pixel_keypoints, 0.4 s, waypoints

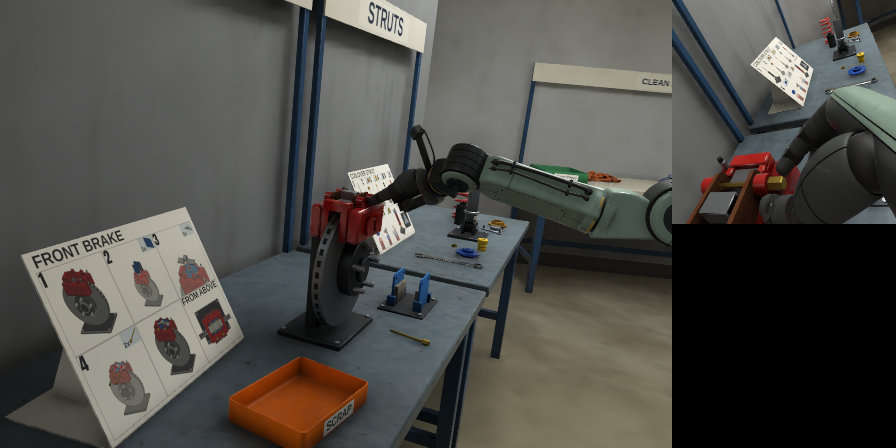R 95 -54 1218, -79 36 49, 47 -16 87, 12, tips 21 34 149, 21 78 150, 8 52 89, -14 48 80. Base. Camera 1241, 9 -97 -22

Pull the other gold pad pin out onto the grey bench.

R591429500541464504545461496t498507500i501490500m500500500r500500500 B500500500
